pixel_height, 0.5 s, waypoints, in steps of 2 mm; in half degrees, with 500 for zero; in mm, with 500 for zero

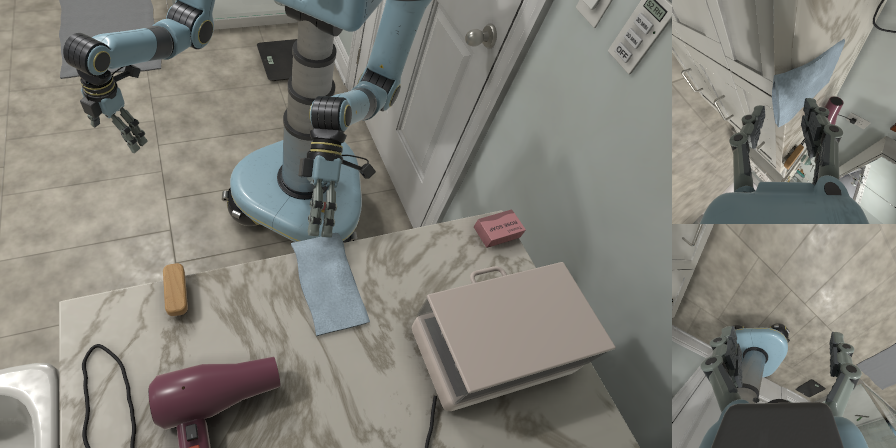R -421 904 823, 0 100 0, -88 0 47, 104. L 49 819 534, -6 60 -80, 19 -78 -60, 50. Camera 1694, 9 83 56, 99 -11 0

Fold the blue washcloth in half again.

R117136395 L319246430487501497499
